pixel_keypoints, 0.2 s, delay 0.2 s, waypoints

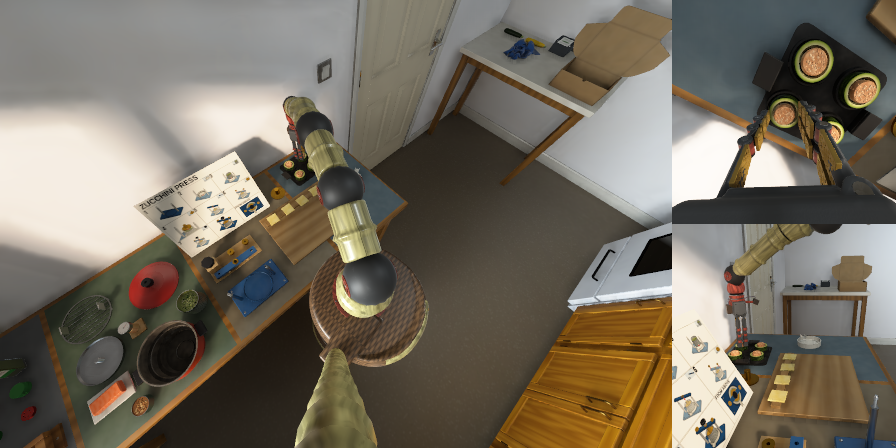R -190 -390 1223, -1 43 90, -27 87 -42, 47. Base. Camera 986, 0 -43 -90

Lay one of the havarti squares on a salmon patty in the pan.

R462365464467384468464399466 B500500500
